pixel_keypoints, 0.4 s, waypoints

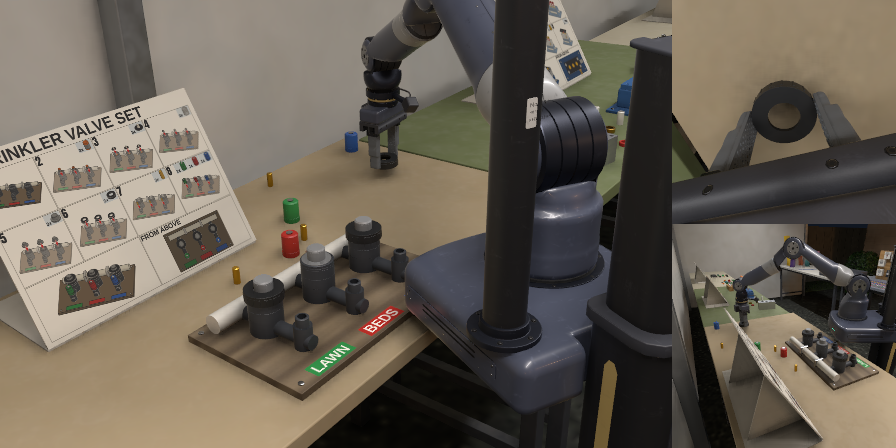R 102 -141 1644, 5 89 45, -58 39 -71, 58. Base. Camera 646, -5 -89 -44

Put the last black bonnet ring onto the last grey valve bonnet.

R536320440537396445538416438 B500500500
